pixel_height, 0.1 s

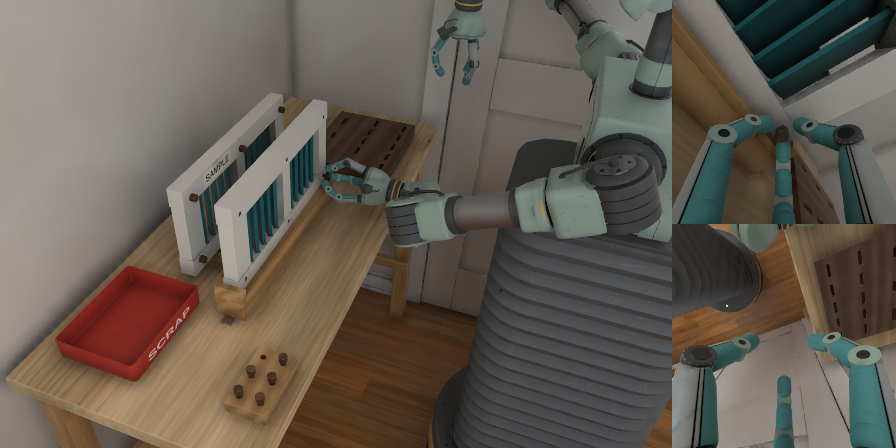R 297 579 1333, 0 100 0, -31 0 95, 62, tips 0 -39 147, 33 19 146, -34 20 147. L 2 808 1229, -93 -2 36, 2 -100 -1, 23, tips 0 20 146, 18 -10 146, -15 -10 145. Base. Camera 847, 1 61 79, 100 -2 0

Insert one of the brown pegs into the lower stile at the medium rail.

R457071268500500500501t500500500i500501500m500500500 L332176038500500499510t500499499i502497501m487496504 B500500500
